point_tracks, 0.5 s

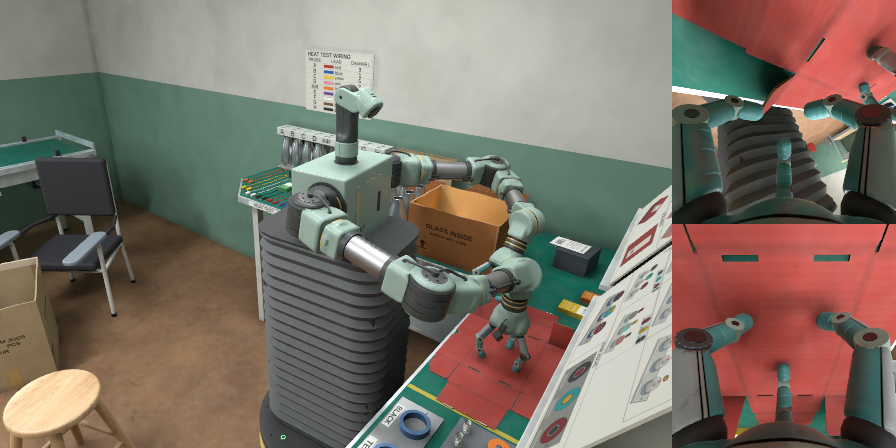R 424 332 1177, -1 91 42, -38 -40 84, 81, tips 0 -48 146, 43 24 146, -43 24 146. L 442 210 1339, -42 90 10, 41 29 -87, 48, tips 0 32 133, 28 -17 131, -27 -16 133. Base. Camera 801, 1 -91 -41
0: (510.3, 314.9, 1.126)
1: (516.0, 366.8, 1.135)
2: (489.1, 341.6, 1.219)
3: (0.000, -0.048, 0.146)
4: (0.043, 0.024, 0.146)
5: (-0.043, 0.024, 0.146)
10: (507.1, 258.5, 1.327)
11: (496.4, 300.7, 1.309)
12: (480.1, 290.7, 1.369)
13: (0.000, 0.032, 0.133)
14: (0.028, -0.017, 0.131)
15: (-0.027, -0.016, 0.133)
base: (0.000, 0.000, 0.000)

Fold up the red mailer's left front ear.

0: (508.7, 320.2, 1.133)
1: (512.5, 369.9, 1.147)
2: (489.7, 348.5, 1.219)
3: (0.000, -0.050, 0.147)
4: (0.033, 0.025, 0.147)
5: (-0.042, 0.025, 0.148)
10: (499.2, 263.3, 1.273)
11: (488.2, 307.4, 1.258)
12: (472.1, 297.0, 1.315)
14: (0.026, -0.014, 0.133)
